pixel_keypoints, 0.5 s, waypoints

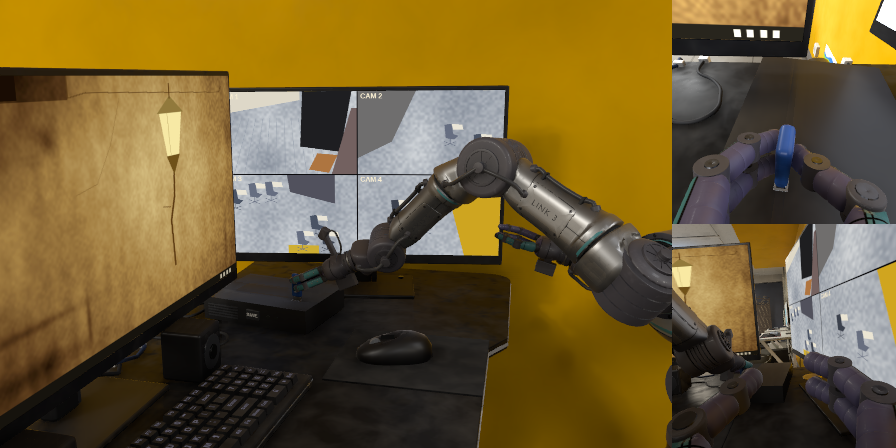R 280 17 1142, -92 -31 24, 31 -20 93, 22, tips 0 -17 96, 8 16 97, -8 16 96. L -63 98 1148, -85 36 40, 35 -18 92, 2, tips 0 7 95, 8 -6 97, -8 -6 96. Camera 413, -1 -98 -21

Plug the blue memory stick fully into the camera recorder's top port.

R735548500663518502665511498t500500500i500500500m500501500 L522554501463588499459592503t500473479i500524484m500524484
